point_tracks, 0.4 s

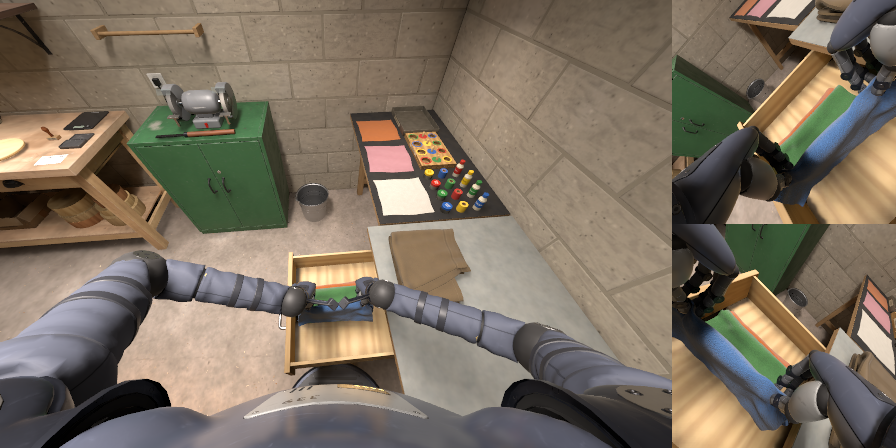R 94 267 775, 5 76 64, -23 -62 75, 1, tips 21 39 125, 24 56 127, 5 53 125, -13 48 122, -28 50 109. L -89 278 766, -2 77 64, -10 64 -77, 0, tips 10 -41 123, 20 -54 126, 3 -58 127, -13 -48 122, -28 -49 109. Base. Head 0 53. Camera 1627, 0 -61 -80
0: (363.0, 279.3, 0.698)
1: (363.1, 302.8, 0.767)
2: (361.1, 297.5, 0.783)
3: (0.021, 0.039, 0.125)
4: (0.024, 0.056, 0.127)
5: (0.005, 0.053, 0.125)
6: (-0.013, 0.048, 0.122)
7: (-0.028, 0.050, 0.109)
10: (306.9, 283.6, 0.689)
11: (308.4, 307.2, 0.758)
12: (309.5, 301.8, 0.774)
13: (0.010, -0.041, 0.123)
14: (0.020, -0.054, 0.126)
15: (0.003, -0.058, 0.127)
16: (-0.013, -0.048, 0.122)
17: (-0.028, -0.049, 0.109)
base: (0.000, 0.000, 0.000)
head: (0.000, 0.919)

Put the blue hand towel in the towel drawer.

0: (362.3, 284.3, 0.726)
1: (362.3, 305.6, 0.799)
2: (360.4, 300.7, 0.813)
3: (0.020, 0.073, 0.107)
4: (0.019, 0.035, 0.117)
5: (0.005, 0.045, 0.121)
6: (-0.013, 0.049, 0.122)
10: (308.1, 288.2, 0.718)
11: (309.3, 309.7, 0.790)
12: (310.4, 304.4, 0.805)
13: (0.019, -0.072, 0.108)
14: (0.019, -0.034, 0.117)
15: (0.004, -0.045, 0.120)
16: (-0.013, -0.048, 0.121)
head: (-0.001, 0.919)
